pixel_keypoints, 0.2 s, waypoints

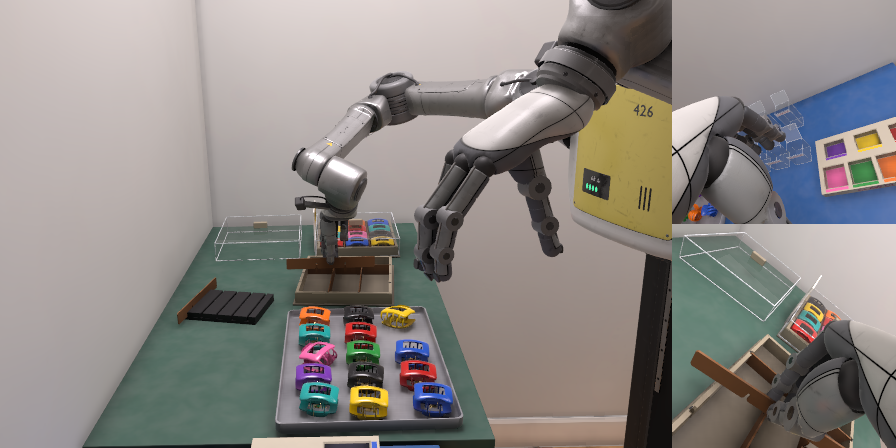R -11 71 1457, 0 93 36, -9 -36 93, 0, tips 17 44 134, 26 57 135, 6 57 134, -11 47 60. L 138 23 599, 2 96 29, 94 -12 32, 104, tips 9 10 133, 25 -112 135, 7 -113 135, -11 -113 131. Base. Camera 566, -2 -96 -29

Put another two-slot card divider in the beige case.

R505470508506550508506544508t499515494i498492497m500494497r500499500 L658337500 B500500500
